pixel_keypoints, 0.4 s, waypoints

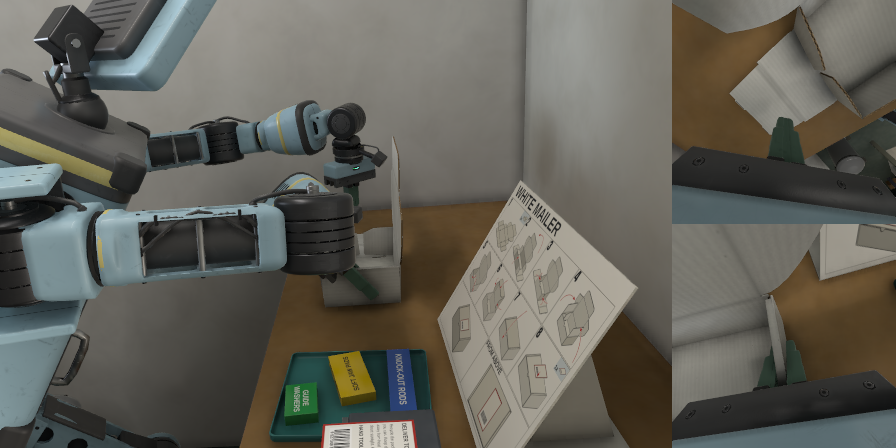R 63 120 1049, 69 69 22, -4 34 -94, 8. L 37 -28 1314, 7 94 34, -80 25 -54, 0. Base. Camera 497, -9 -94 -33

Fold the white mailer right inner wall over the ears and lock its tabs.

R486543471533605469534614476 L511410508512488506517484509 B500500500
